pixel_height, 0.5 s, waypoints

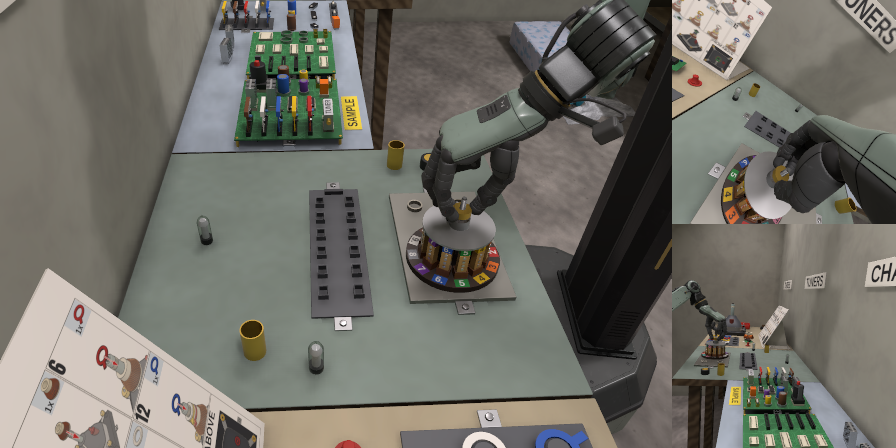R 180 462 561, 0 100 0, -100 0 7, 15, tips 14 39 147, 32 72 150, 7 74 149, -13 52 68. Camera 572, 1 66 75, 100 -1 0

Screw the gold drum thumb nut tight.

R463205110500545500486t513523493i497487495m500490496r500500500
